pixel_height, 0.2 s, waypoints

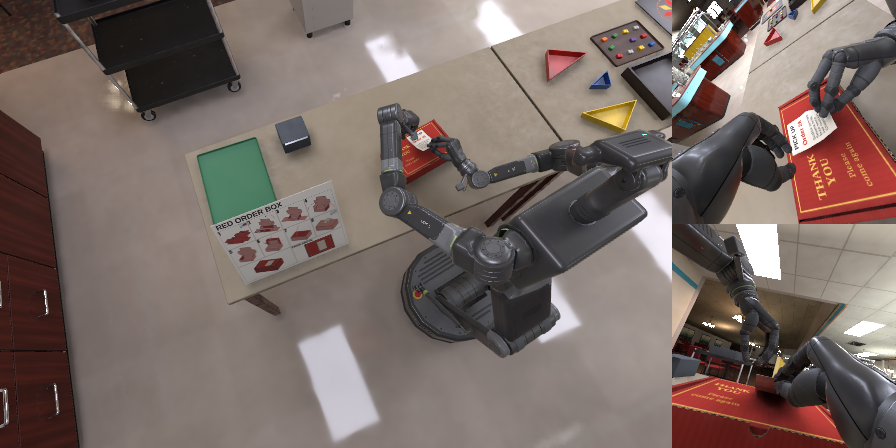R 334 1190 765, -75 41 52, -12 -86 50, 0, tips 15 42 124, 21 51 126, 4 54 124, -12 46 121, -27 49 109. L 237 1165 803, 0 100 0, -76 0 -65, 14, tips 15 -32 124, 21 -61 125, 4 -62 125, -12 -62 122, -27 -64 109. Base. Camera 1309, -3 94 35, 100 3 0

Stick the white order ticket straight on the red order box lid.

R431148108500500500500t504514495i499492497m500496498r500501500l500500500 L407134141500500500501t500500500i500500500m500500500l500500500 B500500500
